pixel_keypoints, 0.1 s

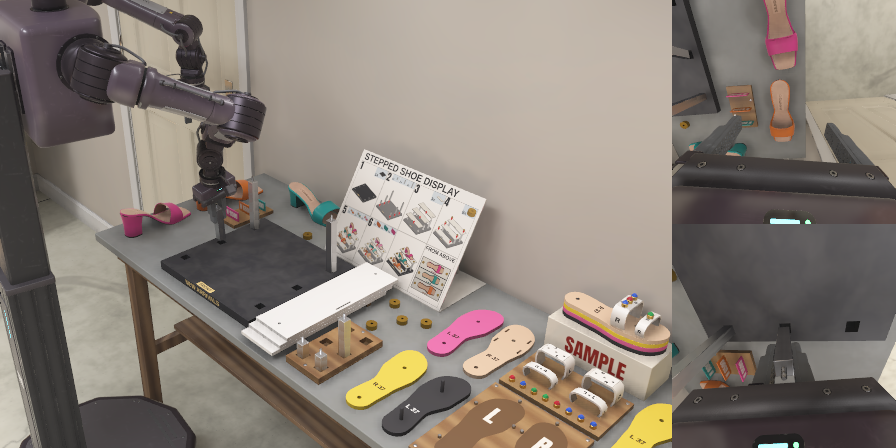R -321 -22 2117, 0 75 66, -72 46 -52, 19. L -412 -292 2296, 0 88 48, -56 -39 73, 110. Base. Camera 1106, 1 -88 -48

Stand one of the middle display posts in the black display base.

R378436500385486498379490503 L357293500 B500500500
